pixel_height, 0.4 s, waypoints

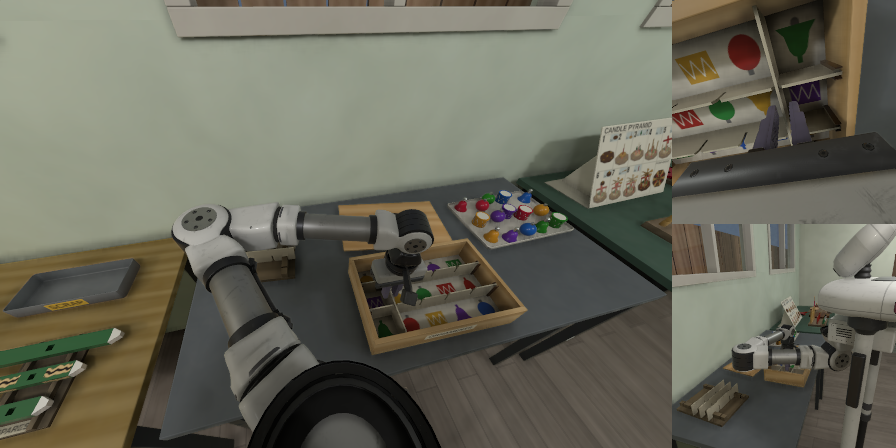R 138 521 288, -1 100 1, -98 -1 -20, 16. Base. Camera 582, 0 70 72, 100 0 0

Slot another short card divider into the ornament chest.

R384276118500497500503 B500500500
